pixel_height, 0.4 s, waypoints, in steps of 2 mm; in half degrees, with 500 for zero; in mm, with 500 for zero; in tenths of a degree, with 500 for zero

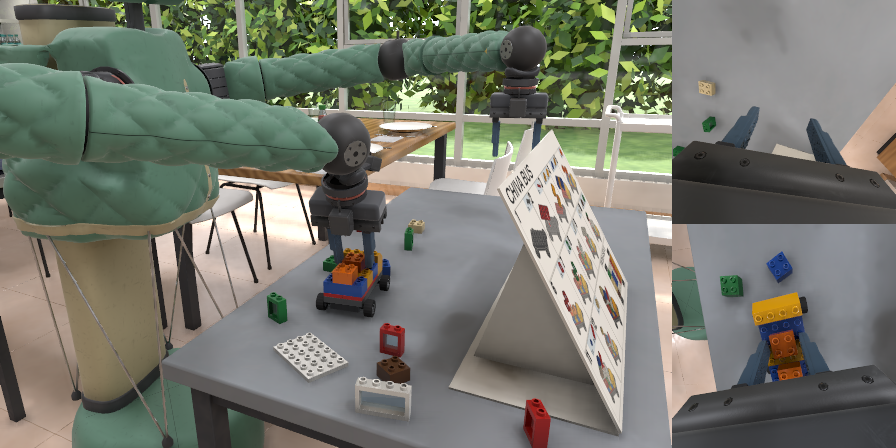R 22 335 810, 9 95 28, 94 0 -33, 42. L 377 228 1123, 0 100 0, 94 0 -34, 67. Base. Camera 1154, -1 32 95, 100 2 0

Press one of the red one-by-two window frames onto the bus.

R353252413 L514150463 B500500500
